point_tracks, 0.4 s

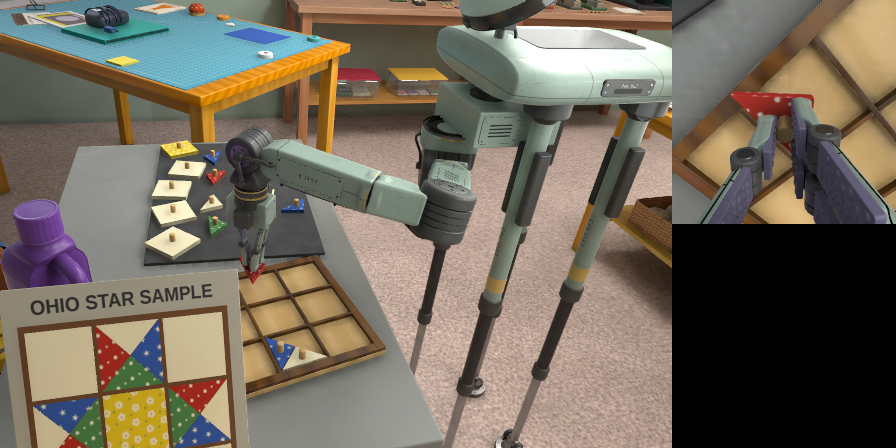R -174 70 1111, -7 84 54, 95 22 -21, 10. Base. Camera 750, 7 -84 -53
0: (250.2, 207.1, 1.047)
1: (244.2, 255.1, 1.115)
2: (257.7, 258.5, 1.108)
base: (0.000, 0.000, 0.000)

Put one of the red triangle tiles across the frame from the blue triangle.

0: (244.6, 213.6, 1.031)
1: (240.9, 262.9, 1.096)
2: (250.2, 265.1, 1.092)
